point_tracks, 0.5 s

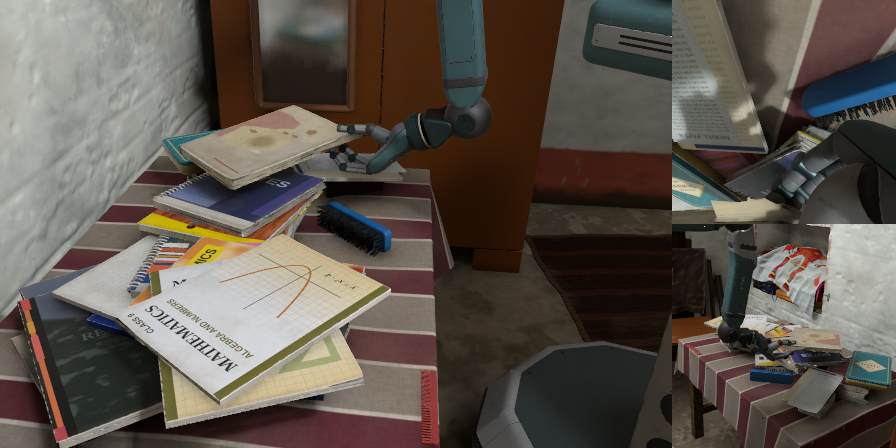R 11 -157 1152, -84 -41 36, -33 91 25, 12, tips 10 34 124, 22 55 124, 4 66 125. Camera 1122, 0 -88 -47
0: (398.9, 161.1, 1.109)
1: (343.9, 128.2, 1.148)
2: (338.0, 144.9, 1.156)
3: (0.010, 0.034, 0.124)
4: (0.022, 0.055, 0.124)
5: (0.004, 0.066, 0.125)

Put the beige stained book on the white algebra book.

0: (400.8, 172.4, 1.048)
1: (337.8, 143.6, 1.080)
2: (334.0, 154.8, 1.083)
3: (0.029, 0.068, 0.107)
4: (0.020, 0.040, 0.118)
5: (0.005, 0.051, 0.120)
